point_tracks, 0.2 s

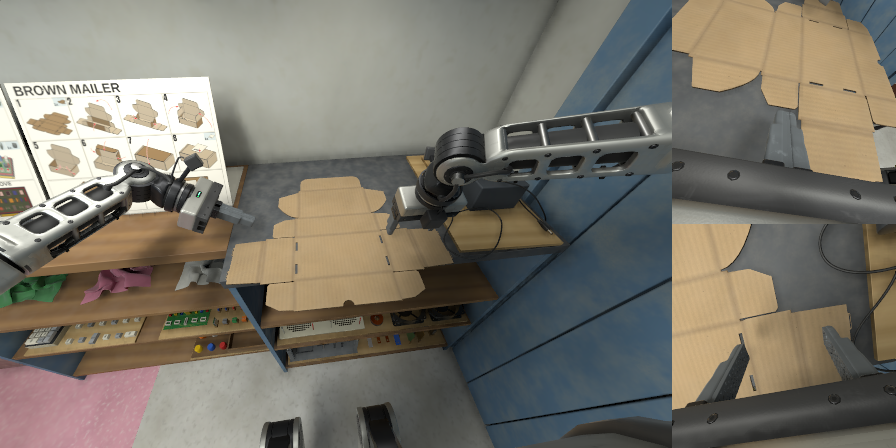R 162 5 506, -3 46 89, 99 -9 8, 81. L -197 -8 525, 84 34 43, 7 71 -70, 0. Base. Camera 1236, 0 -69 -72
0: (432.0, 193.6, 0.399)
1: (387.2, 227.7, 0.501)
2: (432.1, 223.4, 0.510)
10: (188.2, 198.9, 0.474)
11: (246.4, 222.5, 0.518)
12: (248.2, 216.3, 0.532)
base: (0.000, 0.000, 0.000)

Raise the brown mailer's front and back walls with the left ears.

0: (422.8, 214.0, 0.367)
1: (376.2, 242.5, 0.472)
2: (423.9, 237.8, 0.480)
10: (199.7, 196.8, 0.499)
11: (255.8, 216.3, 0.532)
12: (257.5, 210.3, 0.546)
